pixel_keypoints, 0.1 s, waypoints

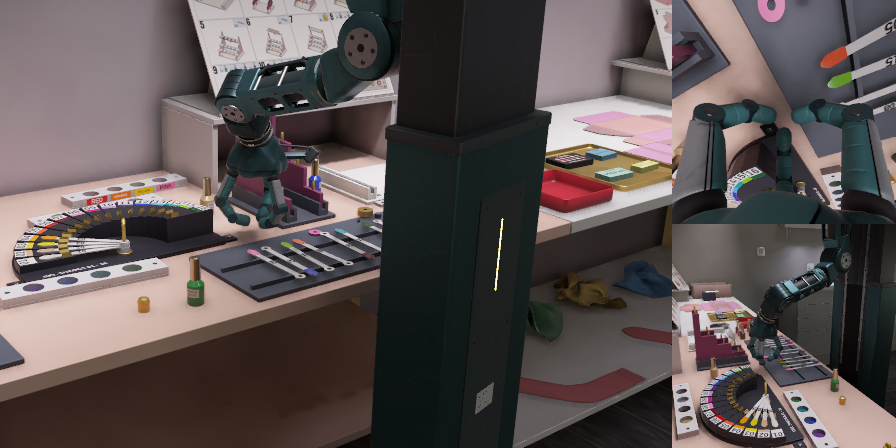R -132 2 1579, -4 94 33, -30 30 -91, 21, tips 0 -19 137, 16 9 136, -16 9 136. Base. Camera 564, 4 -94 -33

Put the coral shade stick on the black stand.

R421396499426494501416506498t500500500i500500500m500500500 B473500500
